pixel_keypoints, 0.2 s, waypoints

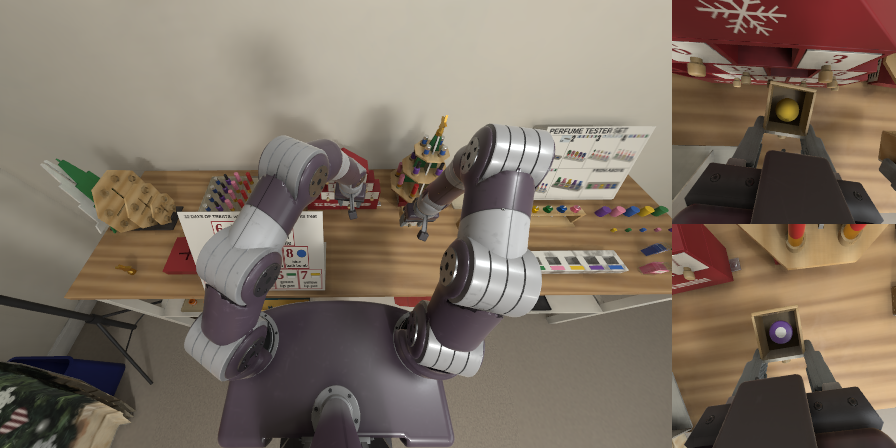R 267 -6 802, 0 31 95, 100 0 0, 52. L 50 -79 815, 4 25 97, 99 11 -7, 52. Base. Head 0 57. Camera 788, 0 -54 -84

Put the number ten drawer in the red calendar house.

R586478500565496500582496500 L513448504520467506504464505 B500500500
